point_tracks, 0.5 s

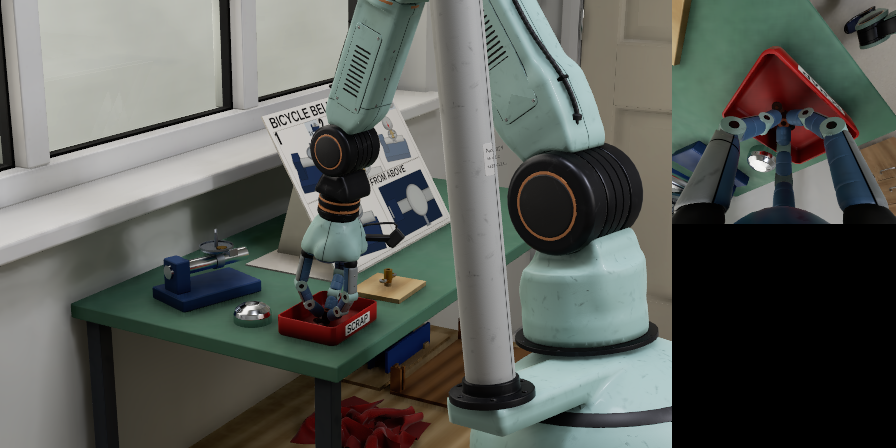R -12 124 1654, -10 92 38, -34 33 -88, 8, tips 0 -12 146, 10 6 146, -11 6 146. Camera 612, -1 -96 -28
0: (334.8, 232.5, 1.608)
1: (330.0, 303.3, 1.666)
2: (323.4, 310.8, 1.641)
3: (0.000, -0.012, 0.146)
4: (0.010, 0.006, 0.146)
5: (-0.011, 0.006, 0.146)

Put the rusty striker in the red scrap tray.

0: (334.8, 231.9, 1.608)
1: (330.7, 302.1, 1.668)
2: (322.9, 310.7, 1.639)
3: (0.000, -0.015, 0.146)
4: (0.013, 0.007, 0.146)
5: (-0.013, 0.008, 0.146)
